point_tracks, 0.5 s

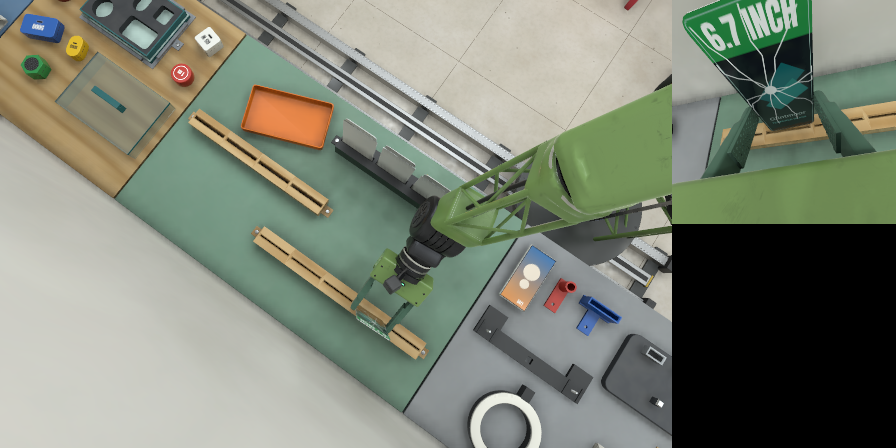R 74 191 791, -49 77 41, -83 -55 5, 73. Base. Camera 1722, 0 -13 -99
0: (403.1, 273.6, 0.741)
1: (389.5, 327.7, 0.789)
2: (352.0, 302.6, 0.793)
base: (0.000, 0.000, 0.000)

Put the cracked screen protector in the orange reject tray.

0: (369.1, 220.7, 0.724)
1: (367.2, 266.8, 0.806)
2: (328.2, 259.1, 0.786)
